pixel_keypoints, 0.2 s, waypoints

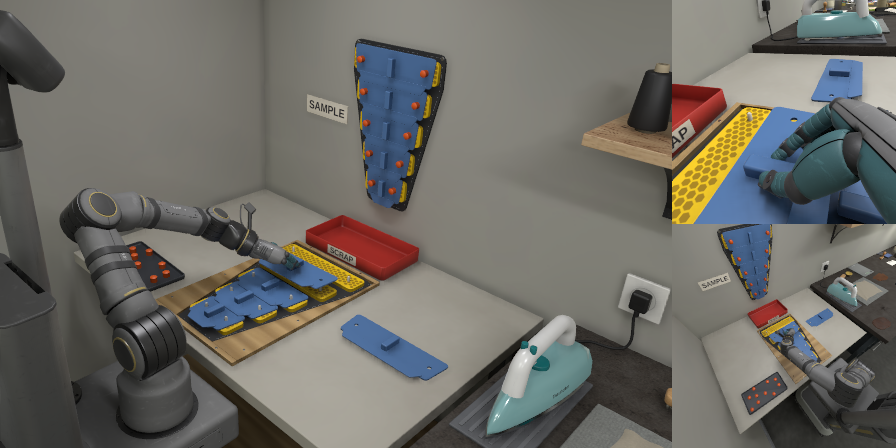R -103 94 1496, 51 37 78, 71 33 -62, 5, tips 13 27 104, 13 51 106, 5 37 53. Base. Camera 809, 4 -90 -44

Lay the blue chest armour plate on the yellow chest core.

R426534504454558501459561504t501510497i502490496m500500500 B500500500
